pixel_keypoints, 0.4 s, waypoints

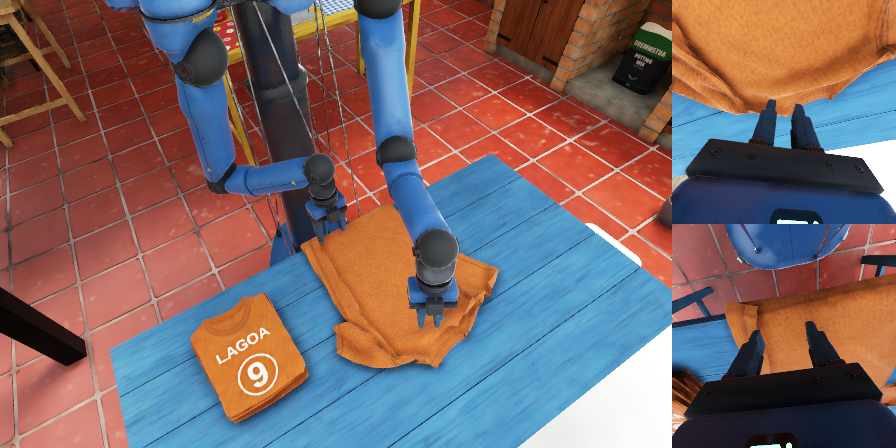R -14 19 1062, 11 66 74, 85 -45 27, 59. L 205 212 845, 9 75 66, 100 -5 -9, 24. Base. Camera 1676, -7 -61 -79

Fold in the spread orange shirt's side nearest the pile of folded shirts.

R476471491473525492494508490 L560589501570642498546642499 B500500500
